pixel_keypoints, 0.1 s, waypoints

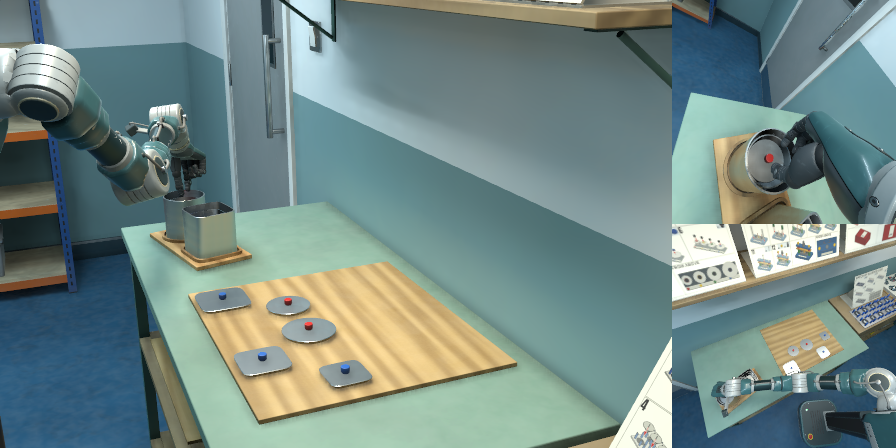R -383 -89 2042, 2 95 31, 18 -31 93, 16, tips 15 26 124, 15 69 125, 7 43 74, -10 41 66, -21 40 59. Base. Camera 1510, -2 -95 -32

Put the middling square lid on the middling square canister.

R345375499346447501350442498t500500500i500500500m500500501r500500500l500499501 B500500500
